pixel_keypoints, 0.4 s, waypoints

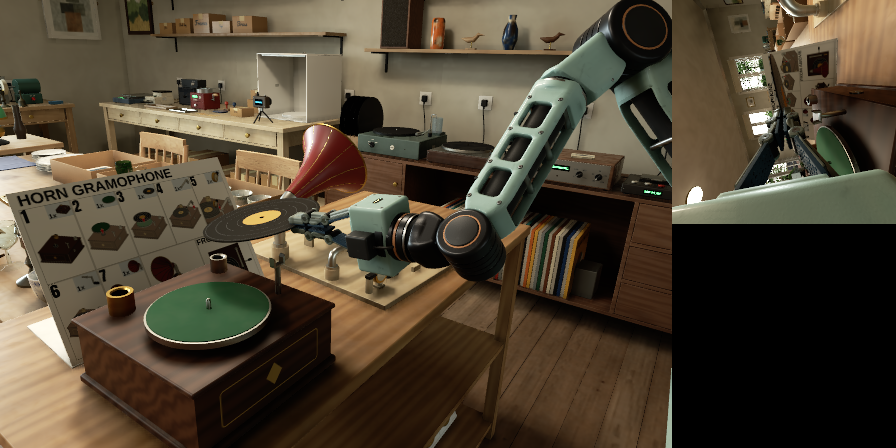R -51 -1 755, -75 -10 65, 18 92 34, 2. Base. Camera 1291, 2 -94 -33

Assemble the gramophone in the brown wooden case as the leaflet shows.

R503579391434541392436557392
